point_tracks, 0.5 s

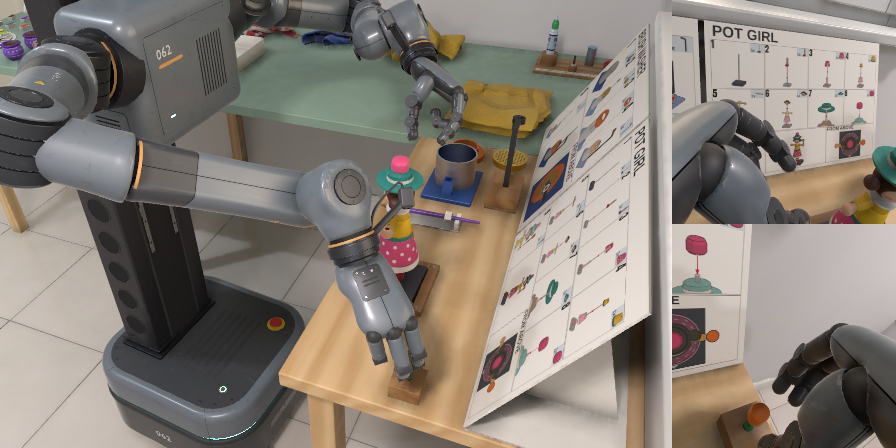R 82 161 773, 19 75 63, 30 57 -77, 36, tips 16 20 123, 26 73 124, 6 73 125, -13 40 66. L 151 -144 970, -30 95 -12, -90 -24 36, 19, tips 17 -21 123, 26 -71 125, 6 -43 75, -13 -40 67. Base. Camera 680, -3 -80 -60
0: (386.0, 283.7, 0.697)
1: (390.4, 332.7, 0.794)
2: (406.8, 364.3, 0.751)
3: (0.016, 0.020, 0.123)
4: (0.026, 0.073, 0.124)
5: (0.006, 0.073, 0.125)
6: (-0.013, 0.040, 0.066)
10: (448.7, 66.2, 0.985)
11: (416.8, 131.7, 0.977)
12: (440.1, 136.2, 0.963)
13: (0.017, -0.021, 0.123)
14: (0.026, -0.071, 0.125)
15: (0.006, -0.043, 0.075)
16: (-0.013, -0.040, 0.067)
base: (0.000, 0.000, 0.000)

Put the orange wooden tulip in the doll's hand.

0: (395.6, 293.7, 0.712)
1: (400.5, 343.8, 0.804)
2: (413.6, 368.6, 0.770)
3: (0.016, 0.027, 0.123)
4: (0.026, 0.067, 0.124)
5: (0.006, 0.067, 0.125)
6: (-0.013, 0.040, 0.067)
10: (449.0, 66.3, 0.986)
11: (416.9, 131.8, 0.978)
12: (440.5, 136.3, 0.963)
14: (0.026, -0.071, 0.124)
15: (0.006, -0.044, 0.074)
